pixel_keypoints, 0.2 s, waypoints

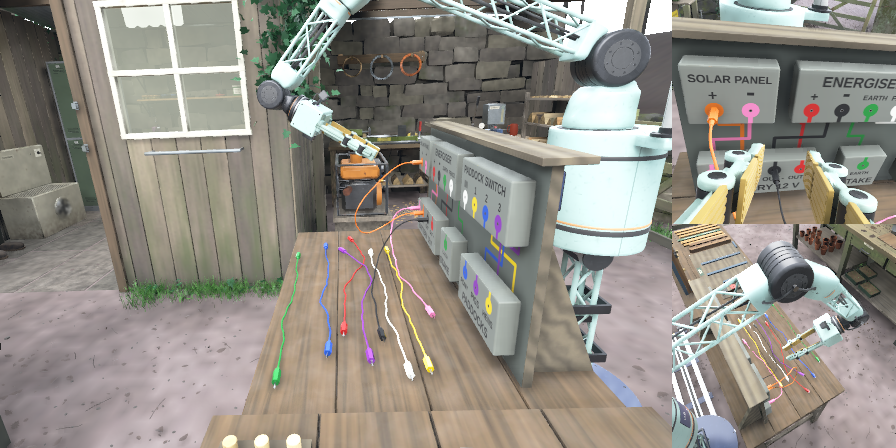R 101 -221 1161, 86 51 -5, -24 32 -91, 44. Camera 494, -4 -95 -32

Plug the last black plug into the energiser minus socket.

R494384445532416413519422417
